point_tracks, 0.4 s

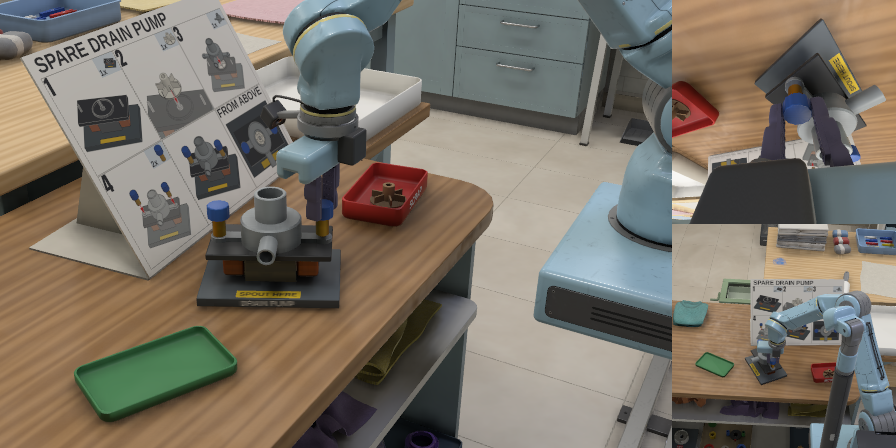R -10 -29 1013, -1 89 46, -51 40 -76, 25. Camera 547, 1 -89 -46
0: (327.0, 103.2, 0.957)
1: (336.2, 191.9, 1.030)
2: (316.7, 206.0, 0.996)

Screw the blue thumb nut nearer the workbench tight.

0: (330.5, 104.7, 0.953)
1: (337.8, 199.6, 1.011)
2: (322.4, 202.5, 1.004)
